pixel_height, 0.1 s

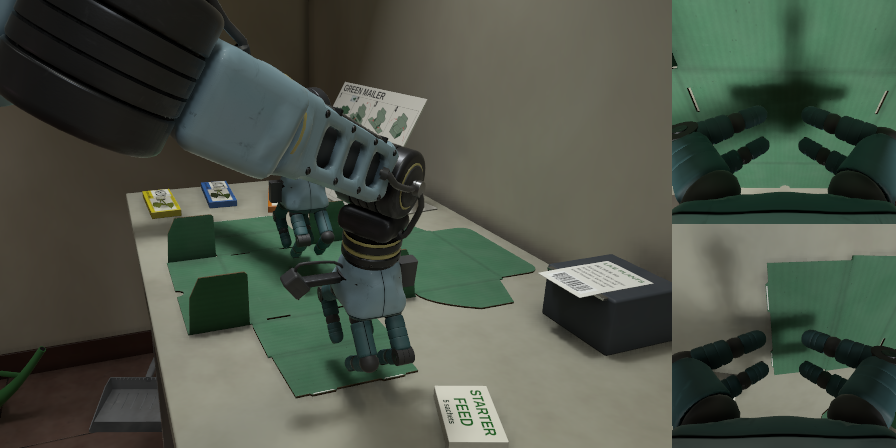R 27 364 589, -7 98 16, -35 -17 92, 30, tips 19 -23 109, 19 23 109, -19 23 109, -19 -24 109. L -49 358 871, 0 100 0, 36 0 -93, 29, tips 19 23 109, 19 -23 109, -19 -23 110, -19 23 109. Base. Camera 391, 0 33 94, 100 -1 0

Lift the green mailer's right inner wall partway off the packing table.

R357357028500500500499t500499501i500500500m500500500r500500501 L302255034500500500516t500511512i500489512m500489512r500511512 B500500500
